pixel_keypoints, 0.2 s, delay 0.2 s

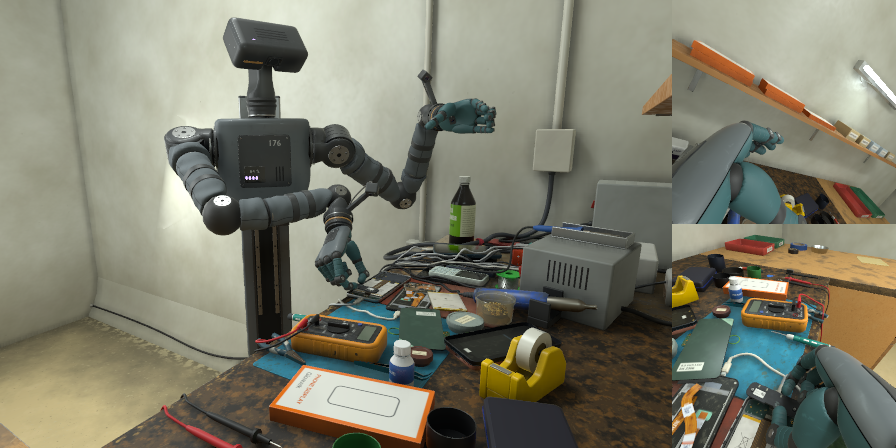R 44 130 873, 45 89 -9, -55 19 -81, 8, tips 18 29 108, 18 58 110, 7 45 64, -10 41 58, -22 41 52. L 250 -217 897, -39 43 -81, -86 13 49, 96, tips 15 12 123, 21 -106 124, 4 -106 125, -13 -107 122, -28 -104 102. Camera 342, -1 -98 -22

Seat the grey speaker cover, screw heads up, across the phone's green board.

R495517503523594500519599507t499503497i501492496m500500500r500500501l501499500 L628323500
